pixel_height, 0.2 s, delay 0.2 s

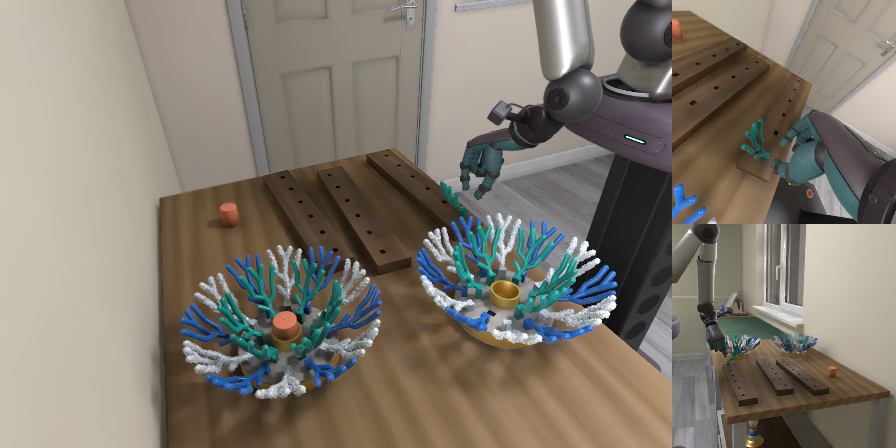R 238 421 711, -21 97 -9, -39 0 92, 11, tips 16 29 124, 15 65 125, 6 43 74, -10 40 66, -22 39 60. Base. Camera 508, -3 57 82, 100 6 0

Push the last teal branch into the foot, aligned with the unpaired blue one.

R464204053500500500497t499503500i500496500m500500500r500500499l500500500 B500500500
